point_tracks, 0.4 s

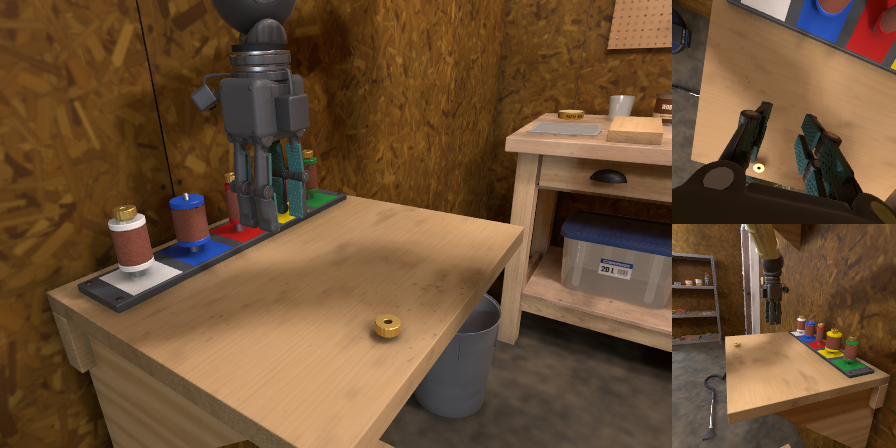R -74 -20 515, 3 92 38, 54 -34 77, 41. Base. Camera 1165, -4 -93 -37
0: (263.1, 101.9, 0.469)
1: (255.1, 214.3, 0.491)
2: (288.7, 198.5, 0.538)
base: (0.000, 0.000, 0.000)

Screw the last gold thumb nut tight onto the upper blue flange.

0: (329.2, 140.0, 0.429)
1: (326.2, 262.1, 0.447)
2: (341.2, 238.0, 0.502)
